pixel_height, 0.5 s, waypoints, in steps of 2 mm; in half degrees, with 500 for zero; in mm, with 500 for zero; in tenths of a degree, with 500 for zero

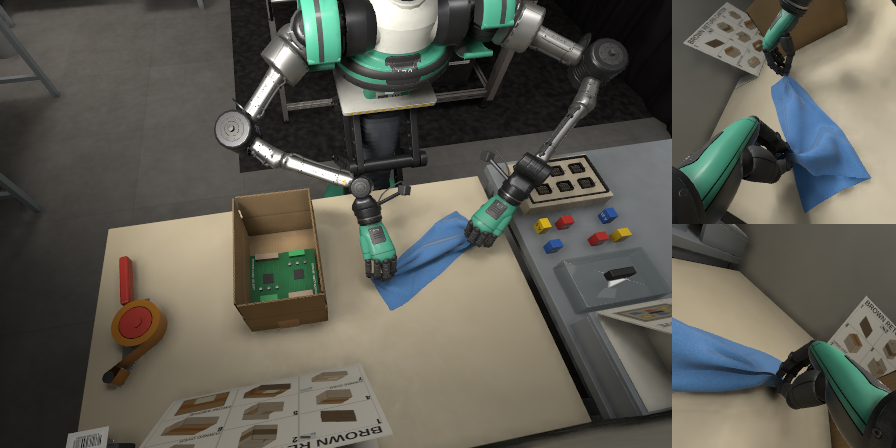R 124 870 382, 8 96 -27, 29 -28 -92, 0, tips 17 45 122, 22 59 125, 5 58 125, -12 53 121, -27 56 109. L 362 859 480, 1 100 0, 74 0 68, 0, tips 14 -42 124, 22 -55 127, 4 -53 125, -13 -52 122, -28 -54 110. Base. Camera 1711, 0 86 51, 100 0 0

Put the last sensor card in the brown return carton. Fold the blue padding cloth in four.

R383269420t503530482i498479491m500490496r500500500l500500500 L472225436500467499518t501513501i499490498m500488501r500488500l501487500 B500500500
